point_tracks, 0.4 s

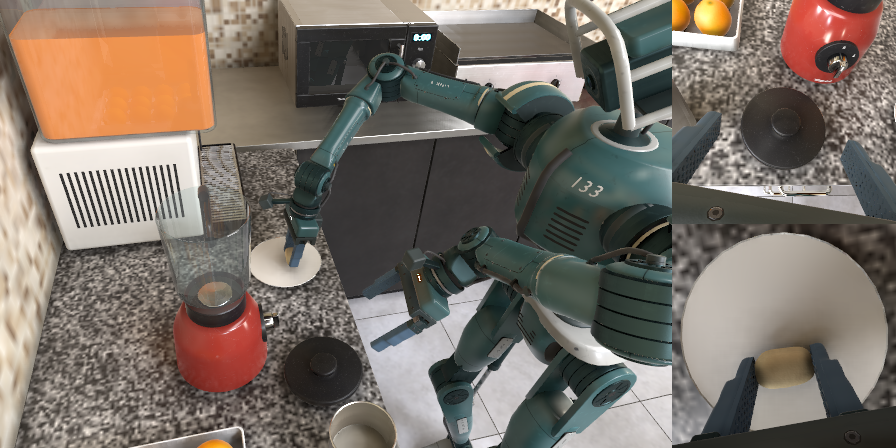R -103 70 1174, -26 79 55, -30 -61 73, 43. L 65 154 841, -75 54 38, -7 -64 76, 100. Camera 832, 6 -77 -63
0: (302.1, 211.5, 1.107)
1: (293.9, 262.4, 1.151)
2: (287.4, 244.5, 1.197)
10: (434.1, 279.9, 0.796)
11: (369.7, 289.2, 0.887)
12: (379.4, 345.7, 0.796)

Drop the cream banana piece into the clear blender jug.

0: (301.5, 185.6, 1.039)
1: (290.1, 239.4, 1.083)
2: (283.8, 224.3, 1.122)
10: (434.3, 279.8, 0.796)
11: (369.9, 289.1, 0.887)
12: (379.6, 345.6, 0.795)
